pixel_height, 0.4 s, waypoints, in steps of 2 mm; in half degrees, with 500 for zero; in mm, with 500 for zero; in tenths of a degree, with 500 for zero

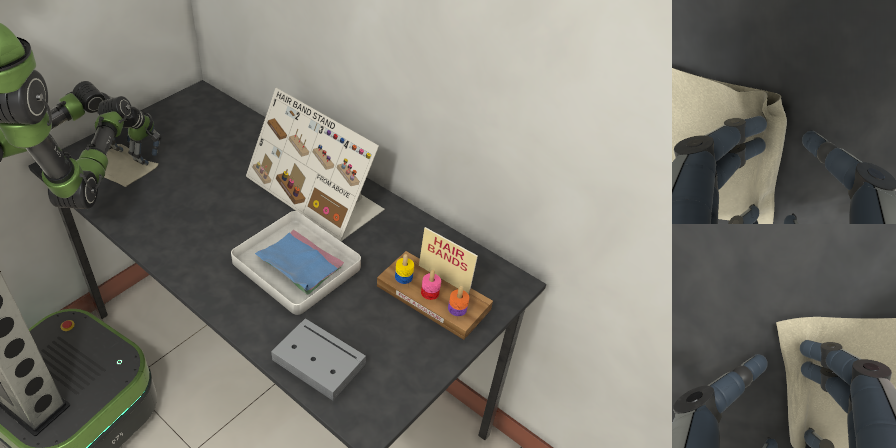R -614 1405 1809, 2 100 4, -58 4 -81, 31, tips 0 -25 146, 12 23 147, -12 23 147. L -711 1404 1881, 2 100 3, 56 -4 83, 34, tips 0 26 145, 12 -25 146, -12 -25 147. Base. Camera 2214, 0 69 73, 100 0 0

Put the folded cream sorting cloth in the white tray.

R149158399500500500499t500500500i500500500m500500500 L123144399500500500500t500500500i500500500m500500500 B500500500
